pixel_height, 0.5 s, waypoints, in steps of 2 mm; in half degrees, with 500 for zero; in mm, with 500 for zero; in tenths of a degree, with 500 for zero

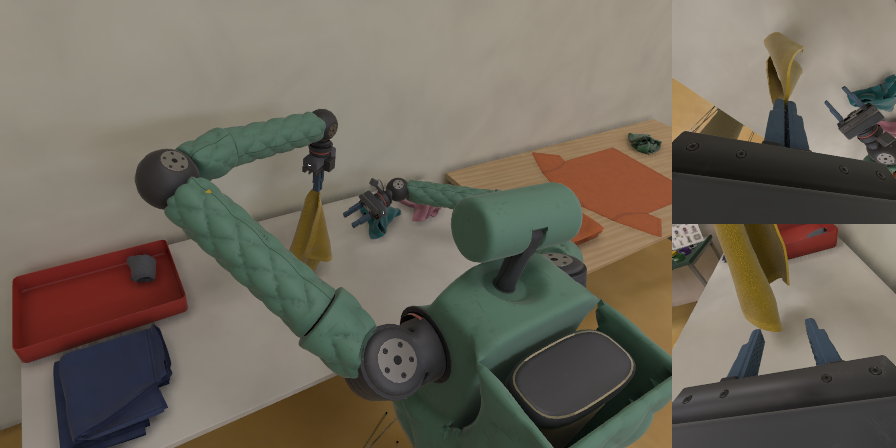R 141 1012 1228, -81 38 -45, -49 0 87, 52. L 12 790 1105, 0 100 0, 52 0 86, 2. Base. Camera 1990, 6 65 76, 100 -9 0

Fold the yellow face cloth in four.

R350218490501500499500 L317186600500500500499 B500500500
